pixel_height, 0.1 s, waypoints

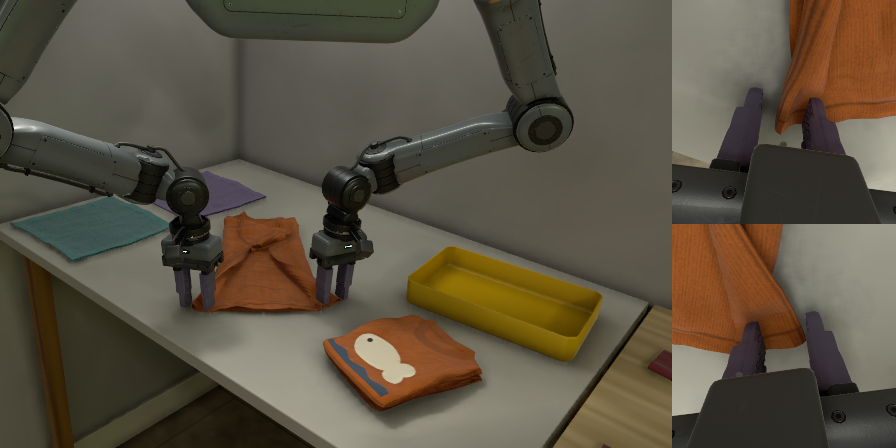R 30 596 1030, -6 100 -5, 79 8 61, 36. L -215 598 984, 6 100 -2, 96 -7 -28, 35. Base. Camera 612, 2 40 92, 100 -6 0

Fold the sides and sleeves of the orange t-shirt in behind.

R331293015500500500495 L196299014500499500495 B500500500
